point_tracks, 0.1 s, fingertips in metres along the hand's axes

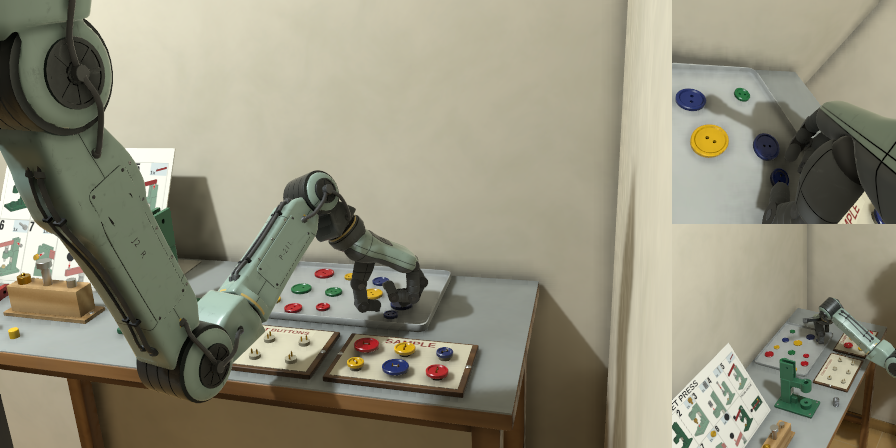R 95 150 1273, 8 94 32, 98 -14 17, 17, tips 22 31 129, 23 82 130, 8 53 90, -13 49 80. Base. Camera 568, -7 -95 -32
0: (385.7, 244.7, 1.235)
1: (379.4, 310.9, 1.270)
2: (400.0, 307.5, 1.276)
3 thumb: (0.022, 0.031, 0.129)
4 index: (0.023, 0.082, 0.130)
5 middle: (0.008, 0.053, 0.090)
6 ring: (-0.013, 0.049, 0.080)
base: (0.000, 0.000, 0.000)

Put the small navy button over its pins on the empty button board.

0: (385.9, 248.8, 1.237)
1: (379.5, 314.8, 1.272)
2: (400.2, 311.4, 1.278)
4 index: (0.023, 0.082, 0.131)
